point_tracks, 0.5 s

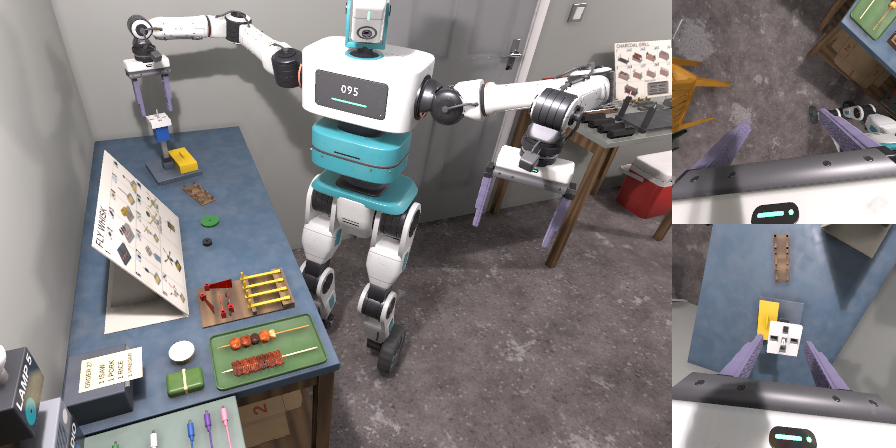R -601 -384 1498, -5 80 60, -82 31 -48, 77. L 359 11 917, -5 80 60, -89 -30 33, 128. Base. Camera 871, 5 -79 -60
0: (148.0, 72.5, 1.425)
1: (169.8, 105.7, 1.521)
2: (140.5, 111.1, 1.475)
10: (528.4, 178.0, 0.844)
11: (474.4, 217.3, 0.941)
12: (548.3, 239.6, 0.892)
base: (0.000, 0.000, 0.000)

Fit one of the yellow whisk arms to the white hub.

0: (155.7, 74.8, 1.368)
1: (171.1, 109.9, 1.456)
2: (154.9, 114.1, 1.425)
